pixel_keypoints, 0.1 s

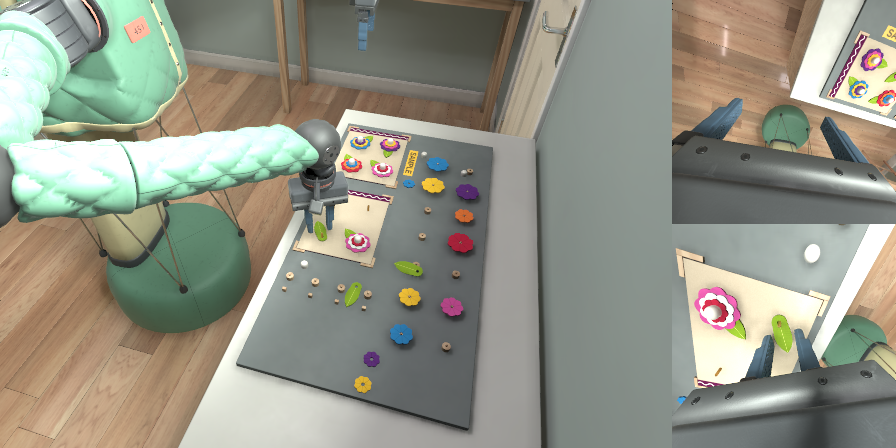R -35 2 977, 0 69 72, -97 16 -15, 30. L 79 -493 1208, 0 69 72, -21 71 -68, 110. Camera 739, 0 -69 -72

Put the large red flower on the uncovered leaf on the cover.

R482428489 L532147500525234500533202500
